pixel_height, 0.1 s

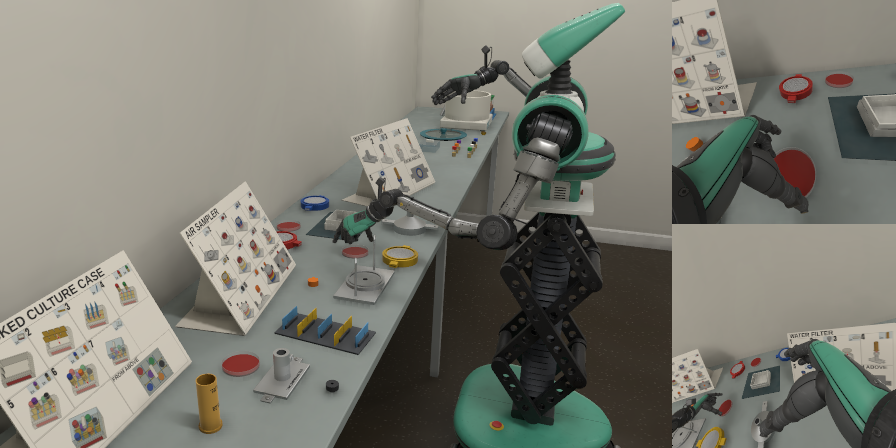R 398 403 2249, -52 58 -63, -77 0 64, 96, tips 15 -12 123, 21 106 124, 4 106 125, -13 107 122, -28 104 102. L 48 778 1857, -3 90 43, 100 0 8, 72, tips 15 12 123, 15 -105 124, 6 -44 74, -10 -40 66, -21 -39 60. Base. Camera 828, 0 36 93, 100 1 0

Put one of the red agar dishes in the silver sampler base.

R448098425t500500500r500500500l500500500 L352239047500499500499t500500500i500500501m500500500r500500500l500500500 B500500500
